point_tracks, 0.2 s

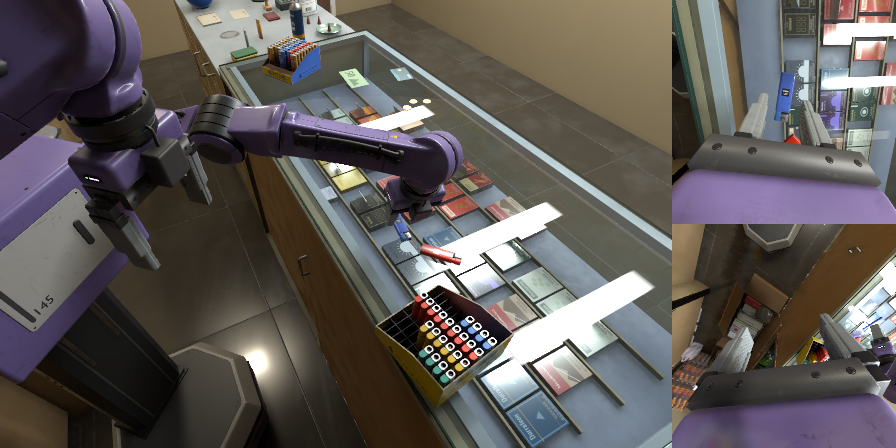R -187 0 434, 5 68 74, 33 -71 63, 94. L 135 -19 767, -4 38 93, 97 -21 13, 44. Camera 610, -5 -68 -74
0: (123.4, 133.8, 0.346)
1: (139.2, 261.2, 0.398)
2: (199.4, 190.4, 0.470)
10: (416.1, 186.0, 0.656)
11: (416.9, 210.6, 0.771)
12: (386.7, 217.0, 0.763)

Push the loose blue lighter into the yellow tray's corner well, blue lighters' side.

0: (123.3, 133.9, 0.346)
1: (139.1, 261.3, 0.398)
2: (199.3, 190.4, 0.470)
10: (415.0, 195.4, 0.673)
11: (415.9, 218.0, 0.788)
12: (386.4, 224.4, 0.780)
